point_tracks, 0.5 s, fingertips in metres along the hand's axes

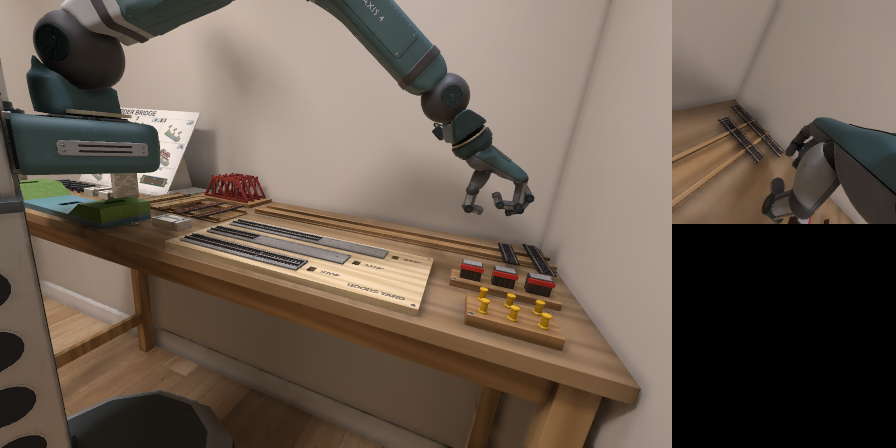R 295 -13 575, 1 92 38, 98 6 -17, 23, tips 16 21 106, 17 73 107, 6 44 74. Base. Camera 226, 8 -96 -27
0: (504.9, 151.3, 0.529)
1: (479.9, 215.4, 0.578)
2: (504.2, 216.8, 0.571)
3 thumb: (0.016, 0.021, 0.106)
4 index: (0.017, 0.073, 0.107)
5 middle: (0.006, 0.044, 0.074)
base: (0.000, 0.000, 0.000)

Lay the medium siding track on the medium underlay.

0: (504.2, 151.3, 0.529)
1: (479.2, 215.4, 0.579)
2: (503.5, 216.7, 0.571)
4 index: (0.017, 0.072, 0.108)
base: (0.030, -0.001, -0.031)
